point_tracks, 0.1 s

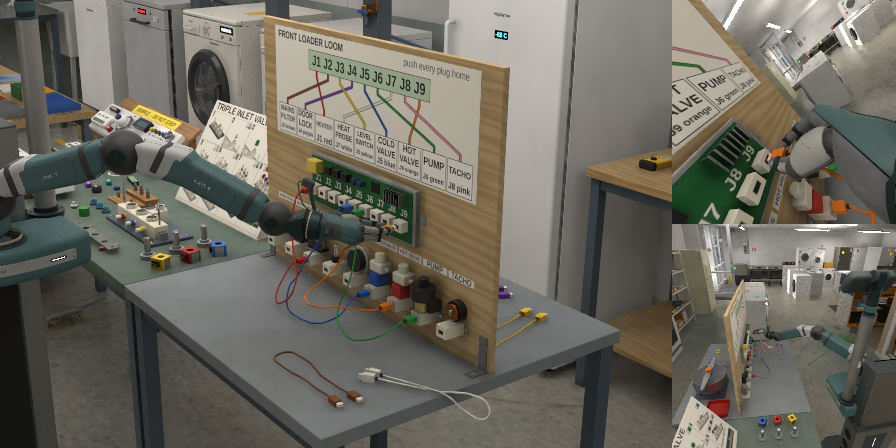R 104 9 2204, 87 -2 49, 47 34 -81, 4, tips 14 34 124, 15 61 126, 7 45 62. Base. Camera 995, -1 -94 -33
0: (335.0, 228.3, 2.144)
1: (380.4, 225.2, 2.213)
2: (386.1, 229.0, 2.194)
3: (0.014, 0.034, 0.124)
4: (0.015, 0.061, 0.126)
5: (0.007, 0.045, 0.062)
base: (0.000, 0.000, 0.000)

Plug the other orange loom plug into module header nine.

0: (336.0, 228.0, 2.146)
1: (381.9, 225.3, 2.214)
2: (386.6, 228.4, 2.197)
3: (0.016, 0.049, 0.119)
4: (0.018, 0.045, 0.120)
